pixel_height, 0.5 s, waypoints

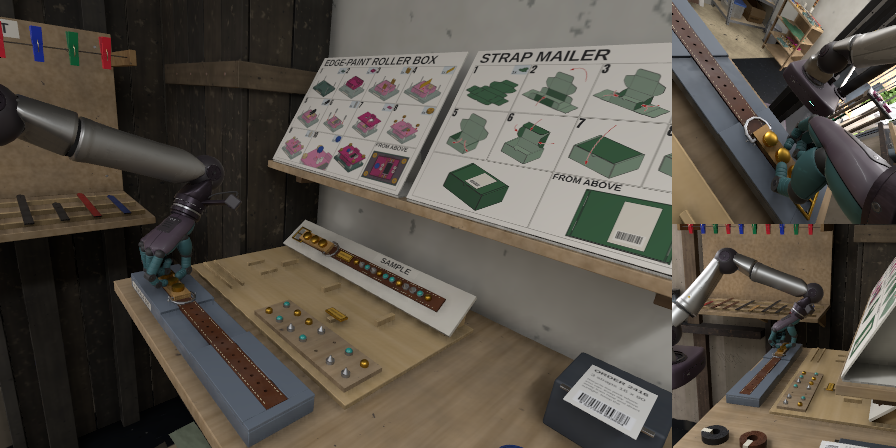R -299 368 694, 0 100 0, -45 0 -89, 10, tips 17 28 107, 18 64 108, 6 43 74, -10 40 66, -21 39 60. Base. Camera 402, 2 30 95, 100 -8 0

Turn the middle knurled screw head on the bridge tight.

R172283035501623500490t501507497i501494497m500500495r500500495l501501496
